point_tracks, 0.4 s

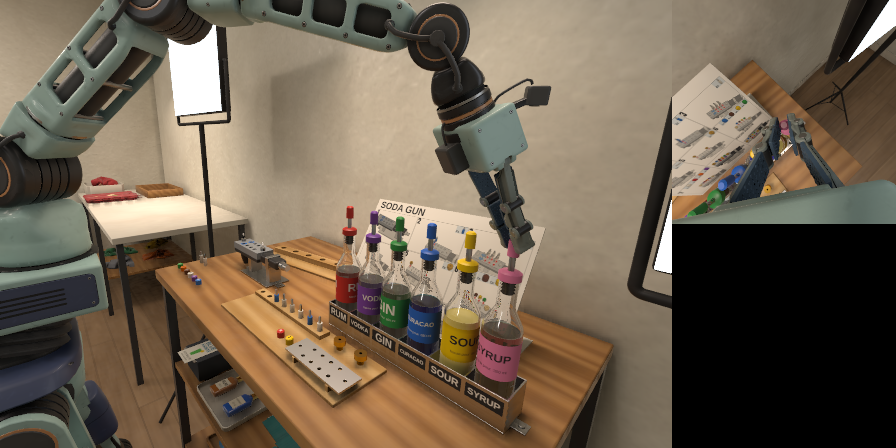R 252 16 470, 48 82 31, 19 24 -95, 15. Base. Camera 422, 1 -97 -24
0: (484.1, 159.3, 0.433)
1: (504.6, 230.8, 0.487)
2: (521.8, 237.6, 0.454)
base: (0.000, 0.000, 0.000)

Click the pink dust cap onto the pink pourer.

0: (483.0, 160.7, 0.433)
1: (507.6, 233.1, 0.480)
2: (517.5, 237.0, 0.461)
